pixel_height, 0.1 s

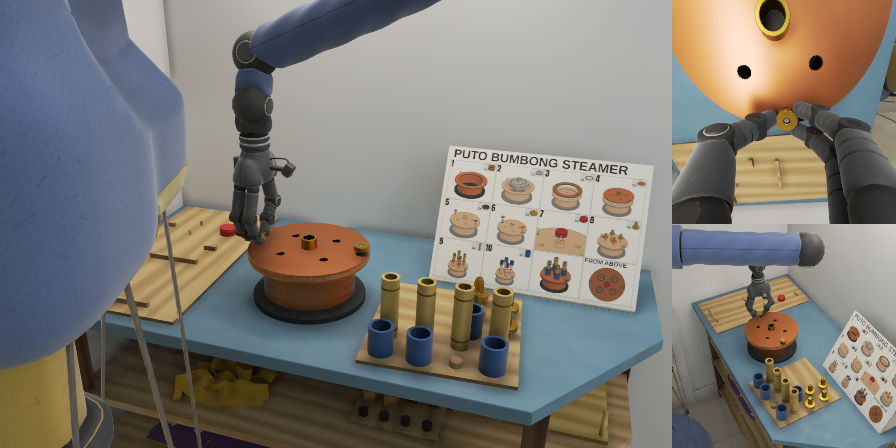R -158 562 1247, 0 100 0, -45 0 -89, 17, tips 0 -20 176, 15 20 178, -15 19 178. Base. Camera 696, 0 40 92, 100 0 0

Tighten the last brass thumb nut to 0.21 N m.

R259229135501543499485t500513495i500491497m500491497 B500500500
